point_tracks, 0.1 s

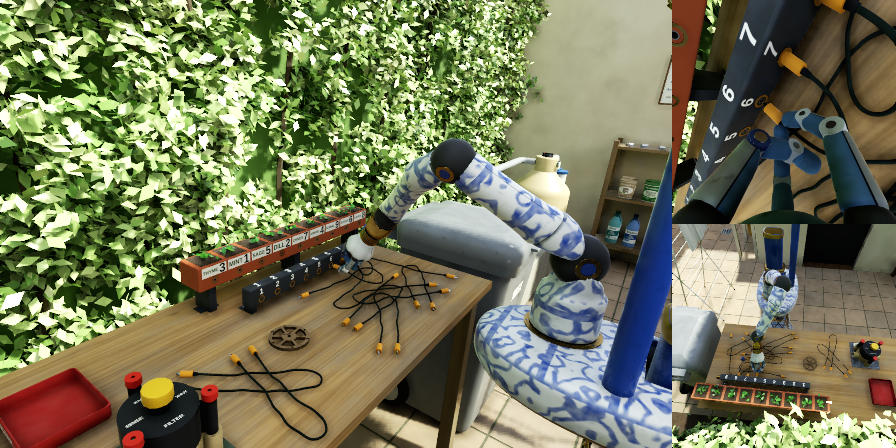R 21 139 1335, -50 64 59, 63 73 -26, 15, tips 0 29 102, 8 1 142, -9 1 143. Base. Camera 602, 4 -95 -32
0: (361.6, 243.7, 1.264)
1: (338.0, 262.4, 1.340)
2: (344.9, 270.8, 1.330)
3: (0.000, 0.029, 0.102)
4: (0.008, 0.001, 0.142)
5: (-0.009, 0.001, 0.143)
base: (0.000, 0.000, 0.000)

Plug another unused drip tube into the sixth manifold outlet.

0: (359.9, 243.2, 1.268)
1: (337.9, 263.7, 1.341)
2: (341.8, 268.5, 1.336)
4: (-0.004, 0.000, 0.136)
5: (0.003, 0.001, 0.137)
